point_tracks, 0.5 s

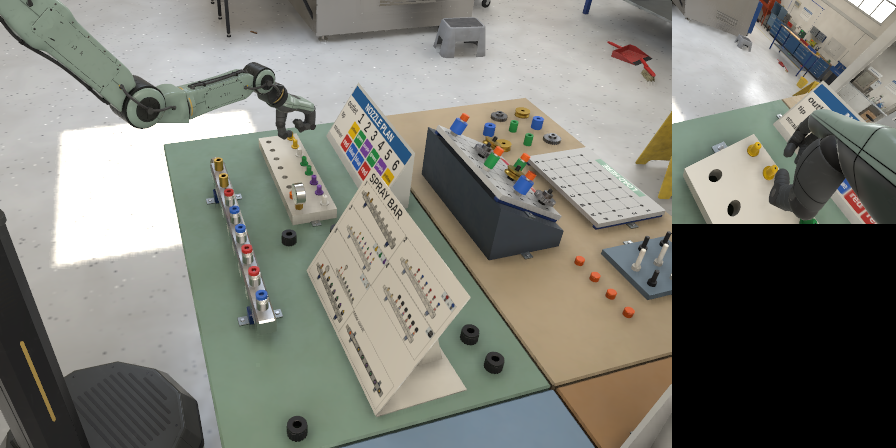R -118 -262 1810, 1 77 64, 76 -42 49, 11, tips 22 35 128, 23 78 131, 8 52 90, -13 48 80. Base. Camera 977, 3 -79 -61
0: (292.8, 97.6, 1.733)
1: (290.8, 136.0, 1.802)
2: (299.2, 132.3, 1.817)
3: (0.022, 0.035, 0.128)
4: (0.023, 0.078, 0.131)
5: (0.008, 0.052, 0.090)
6: (-0.013, 0.048, 0.080)
base: (0.000, 0.000, 0.000)

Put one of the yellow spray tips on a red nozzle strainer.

0: (293.1, 99.4, 1.739)
1: (291.3, 137.6, 1.809)
2: (299.8, 133.8, 1.824)
5: (0.007, 0.052, 0.089)
6: (-0.013, 0.048, 0.079)
